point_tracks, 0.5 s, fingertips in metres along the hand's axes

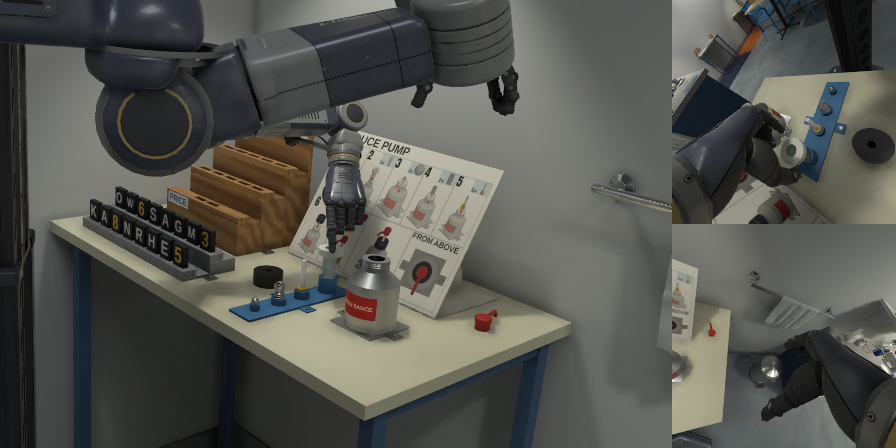R 168 -166 1135, -9 95 29, 97 2 23, 96, tips 15 -12 123, 21 106 124, 4 106 125, -13 107 122, -28 104 102. L -8 28 1569, -8 95 29, -5 -29 95, 41, tips 15 -9 124, 15 -86 125, 6 -43 74, -10 -40 66, -22 -39 60. Base. Camera 589, 8 -95 -29
0: (471.0, 9.6, 1.100)
1: (418.5, 98.2, 1.121)
2: (498.8, 102.8, 1.148)
3 thumb: (0.015, -0.012, 0.123)
4 index: (0.021, 0.106, 0.124)
5 middle: (0.004, 0.106, 0.125)
6 ring: (-0.013, 0.107, 0.122)
7 little: (-0.028, 0.104, 0.102)
10: (336.1, 175.8, 1.534)
11: (329.9, 232.9, 1.598)
12: (331.4, 243.0, 1.540)
13 thumb: (0.015, -0.009, 0.124)
14 index: (0.015, -0.086, 0.125)
15 middle: (0.006, -0.043, 0.074)
16 ring: (-0.010, -0.040, 0.066)
17 little: (-0.022, -0.039, 0.060)
base: (0.000, 0.000, 0.000)

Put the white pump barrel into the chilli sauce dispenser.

0: (470.9, 9.5, 1.100)
1: (418.5, 98.2, 1.121)
2: (498.8, 102.8, 1.148)
10: (335.5, 184.7, 1.539)
11: (329.5, 242.4, 1.597)
12: (330.7, 250.7, 1.550)
13 thumb: (0.015, -0.017, 0.124)
14 index: (0.015, -0.076, 0.125)
16 ring: (-0.010, -0.041, 0.065)
17 little: (-0.021, -0.039, 0.059)
